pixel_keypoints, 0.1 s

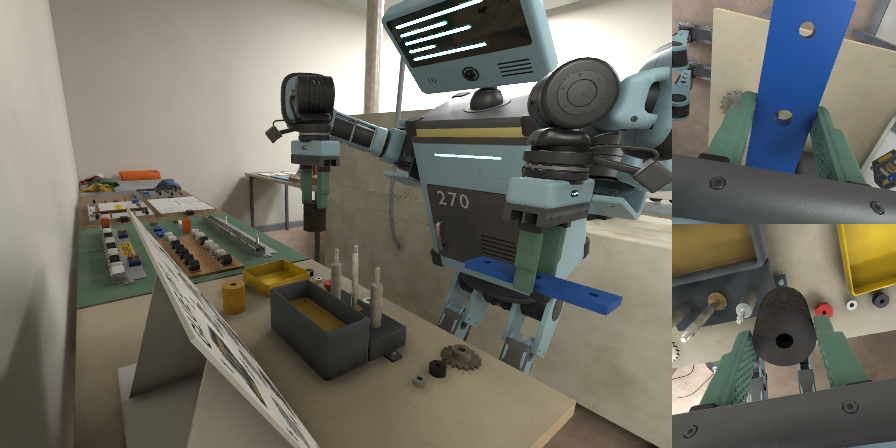R -45 -50 719, -1 97 23, -60 -19 78, 48. L 245 65 424, -4 97 24, -82 11 -57, 44. Base. Camera 369, 2 -97 -24

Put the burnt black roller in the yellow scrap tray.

R461394568468479575455473559 L716430500687582508708570494 B500500500
